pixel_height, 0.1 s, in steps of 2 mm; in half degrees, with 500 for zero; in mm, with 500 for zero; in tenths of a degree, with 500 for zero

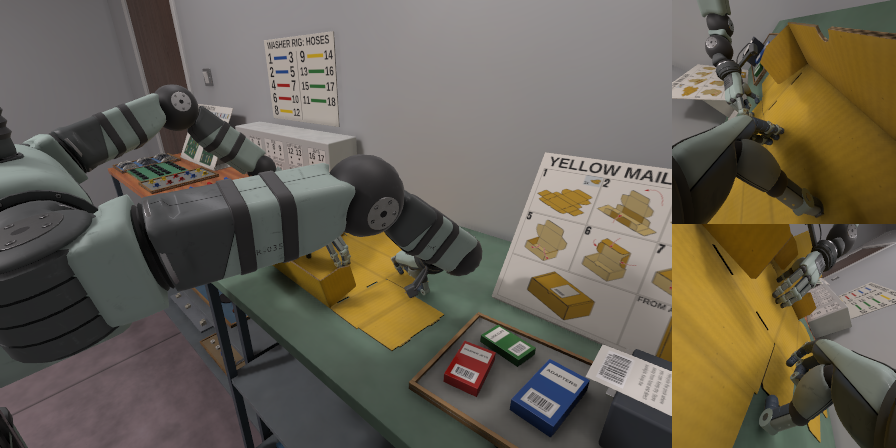R 132 463 690, 11 95 29, -50 -20 84, 31, tips 13 10 91, 13 69 92, 5 37 63, -8 34 55. L -54 455 789, 7 100 1, -78 5 62, 81, tips 12 15 101, 17 -89 104, 4 -89 105, -10 -90 102. Base. Camera 1317, -3 41 91, 100 6 0

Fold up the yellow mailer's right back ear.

R408281426500500500501t500500500i500500500m499500500r500500500 L323267421499501502496t495489502i500500500m501512502r500500500 B500500500
